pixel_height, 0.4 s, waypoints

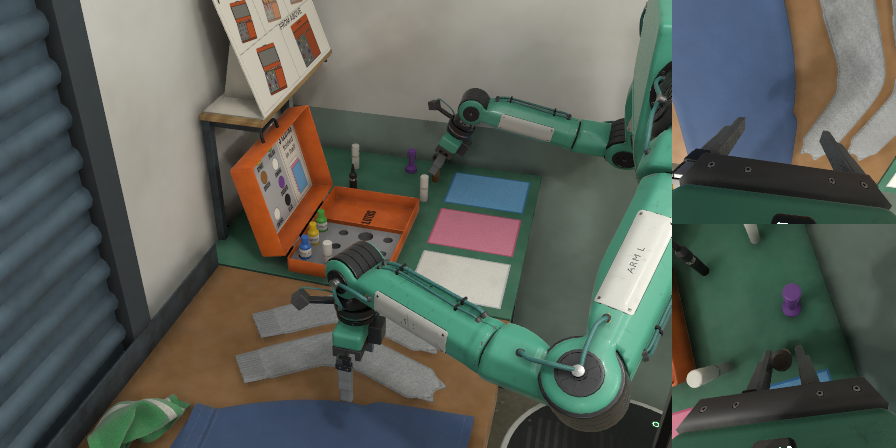R 240 954 1696, -37 91 20, 44 -1 90, 33. L 11 884 888, 0 100 0, 32 0 95, 110. Base. Camera 999, -2 55 83, 100 3 0

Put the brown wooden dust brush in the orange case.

R436166044500500500496 L357367115 B500500500
